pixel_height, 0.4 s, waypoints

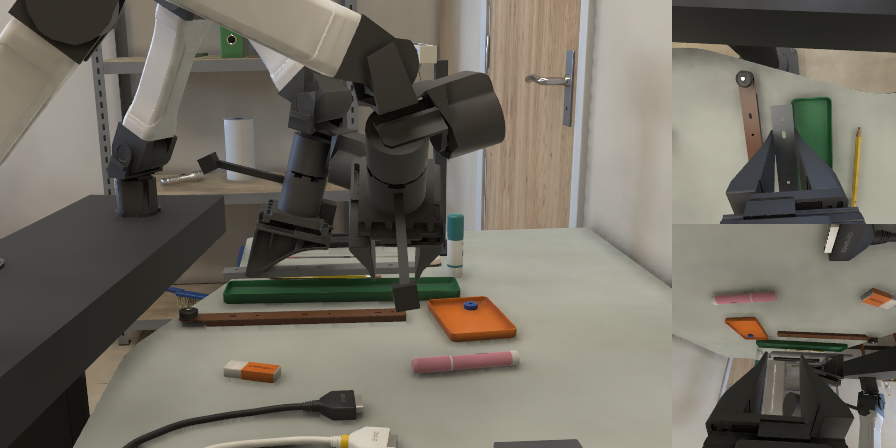R 57 257 798, 4 70 71, -100 -1 7, 42. L -122 322 1038, -26 97 -1, -2 0 100, 26. Camera 382, -1 25 97, 100 2 0

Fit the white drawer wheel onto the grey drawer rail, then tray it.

R394271125500500500499 L263264050500502500495
